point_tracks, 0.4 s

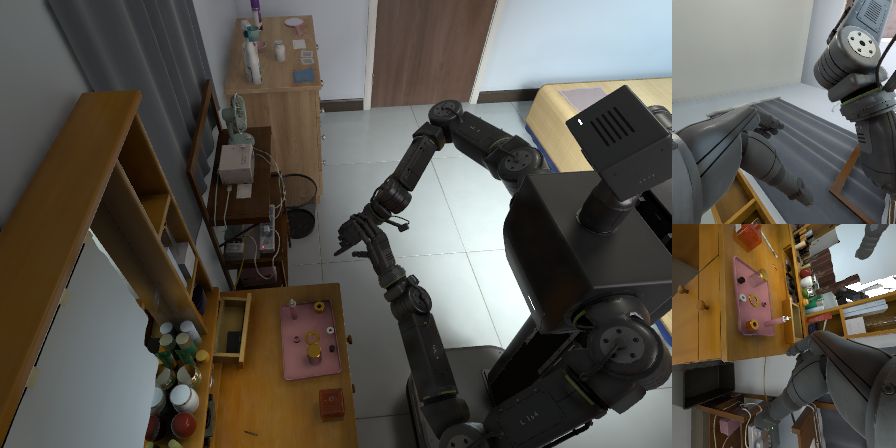R 35 57 1147, -29 37 88, -71 53 -46, 60, tips 13 -11 103, 13 88 104, 5 36 62, -9 33 56, -18 33 50. L 51 28 963, -73 -32 61, -7 91 40, 81, tips 13 10 103, 18 -89 104, 3 -90 105, -11 -90 102, -24 -88 86. Base. Camera 1805, 0 -66 -75
0: (362.6, 227.7, 1.041)
1: (357.3, 235.4, 1.165)
2: (337.5, 251.1, 1.128)
3: (0.013, -0.011, 0.103)
4: (0.013, 0.088, 0.104)
5: (0.005, 0.036, 0.062)
6: (-0.009, 0.033, 0.056)
7: (-0.018, 0.033, 0.050)
10: (398.0, 253.2, 0.890)
11: (354.6, 253.5, 0.983)
12: (358.3, 215.1, 0.943)
13: (0.013, 0.010, 0.103)
14: (0.018, -0.089, 0.104)
15: (0.003, -0.090, 0.105)
16: (-0.011, -0.090, 0.102)
17: (-0.024, -0.088, 0.086)
base: (0.000, 0.000, 0.000)

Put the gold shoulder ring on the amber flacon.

0: (362.6, 227.8, 1.041)
1: (357.2, 235.4, 1.165)
2: (337.4, 251.2, 1.128)
3: (0.013, -0.010, 0.103)
4: (0.013, 0.089, 0.104)
6: (-0.009, 0.033, 0.057)
7: (-0.018, 0.033, 0.051)
10: (380.0, 289.5, 0.917)
11: (355.0, 270.8, 1.033)
12: (327.7, 272.8, 0.959)
15: (0.003, -0.089, 0.105)
